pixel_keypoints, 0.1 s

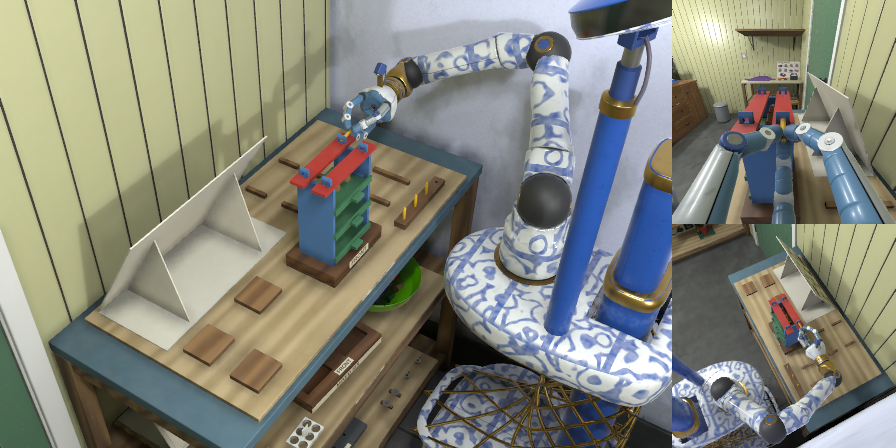R 37 -208 1760, -55 60 -59, -71 4 70, 3, tips 0 -10 146, 8 4 146, -8 4 146. Base. Camera 1290, 0 -75 -67

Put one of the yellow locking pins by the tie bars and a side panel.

R543317499517357500512359498t500508496i490494494m510494494
